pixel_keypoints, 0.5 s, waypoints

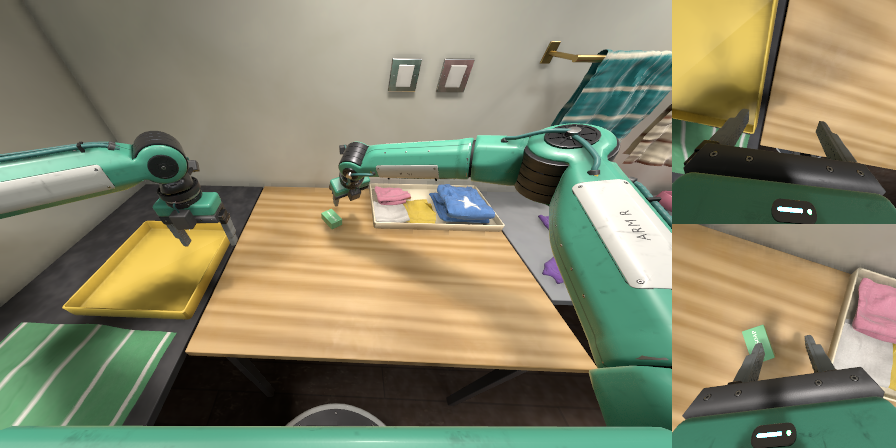R 32 -84 753, -8 35 93, 91 -36 21, 60. L -297 37 526, 1 72 69, 100 -2 1, 100. Base. Head 0 43. Camera 1331, 0 -73 -69

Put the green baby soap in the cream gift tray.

R507452516486485495508471519 L350461500 B500500500
